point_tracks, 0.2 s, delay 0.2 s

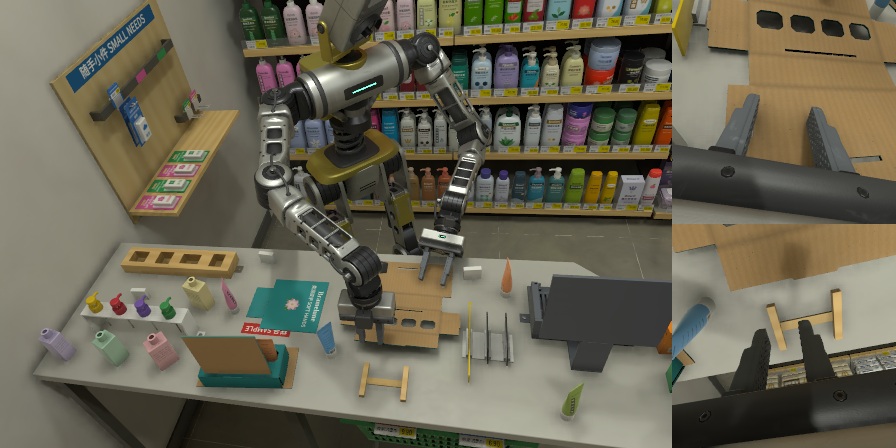R 76 244 1079, 13 78 61, 97 3 -25, 28. L 247 138 1279, -31 92 -23, -89 -20 41, 46. Base. Camera 1027, -15 -71 -68
0: (365.0, 297.3, 1.006)
1: (359.4, 335.0, 1.085)
2: (381.4, 336.8, 1.073)
10: (443.8, 233.6, 1.306)
11: (419.0, 274.0, 1.293)
12: (444.2, 280.3, 1.265)
base: (0.000, 0.000, 0.000)

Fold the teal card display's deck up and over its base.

0: (365.7, 301.0, 1.017)
1: (359.9, 338.1, 1.096)
2: (381.8, 340.0, 1.084)
10: (444.0, 235.9, 1.313)
11: (419.6, 276.4, 1.303)
12: (444.6, 282.7, 1.275)
